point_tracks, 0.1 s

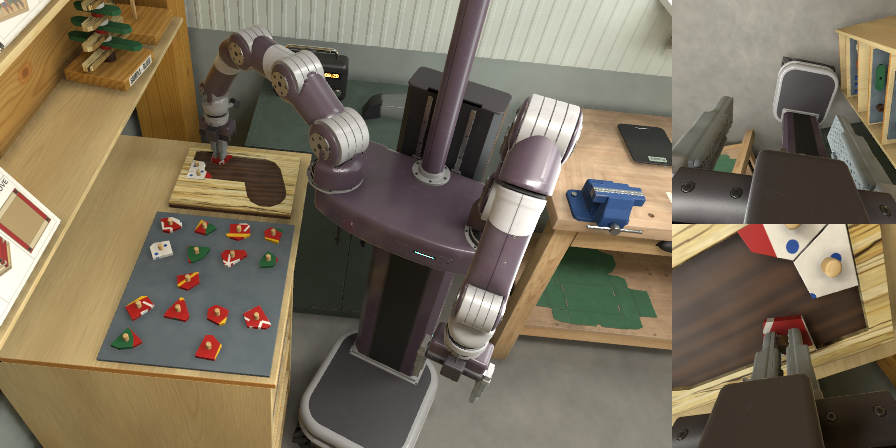R -349 -212 1685, -8 69 72, -95 -27 15, 11. L 197 277 995, -7 69 72, -89 -37 27, 94. Base. Camera 1127, 7 -69 -72
0: (216.0, 119.7, 1.598)
1: (223.6, 153.8, 1.682)
2: (214.2, 151.3, 1.687)
10: (461.8, 342.6, 0.909)
11: (416.1, 364.9, 1.010)
12: (476.6, 393.5, 0.980)
base: (0.000, 0.000, 0.000)

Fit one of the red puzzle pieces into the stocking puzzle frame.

0: (216.1, 120.1, 1.599)
1: (225.8, 154.8, 1.682)
2: (212.2, 151.1, 1.689)
10: (461.9, 342.7, 0.909)
11: (416.1, 364.9, 1.010)
12: (476.6, 393.6, 0.980)
